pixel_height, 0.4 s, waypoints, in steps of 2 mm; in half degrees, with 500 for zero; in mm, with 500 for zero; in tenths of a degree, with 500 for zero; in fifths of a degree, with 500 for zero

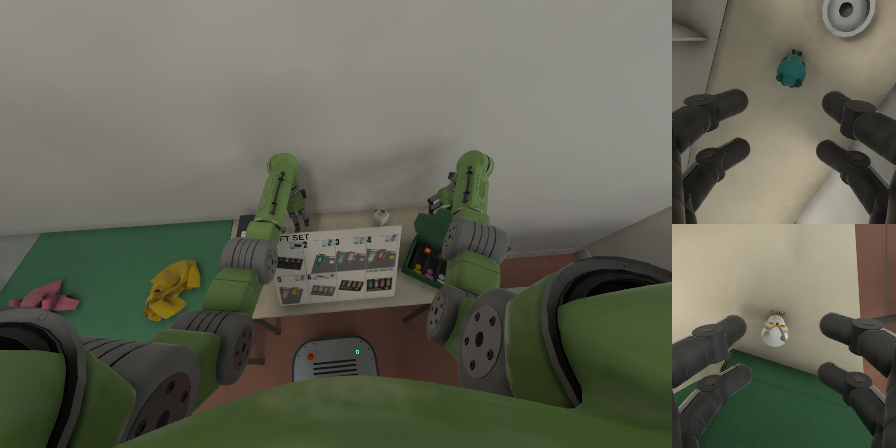R 408 720 501, 1 100 5, 100 0 -9, 45, tips 18 -31 147, 18 30 146, -18 31 146, -18 -31 146. L -145 727 472, 5 99 -9, -44 10 89, 45, tips 18 31 147, 18 -30 146, -18 -31 147, -18 31 147. Base. Head -5 58. Camera 1656, 0 85 53, 100 0 0

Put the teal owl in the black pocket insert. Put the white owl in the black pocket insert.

R437212464500514500501t500500500i500501500m500501500r500500500 L299218464499498501501t500500500i500500500m500500500r500500500 B500500500
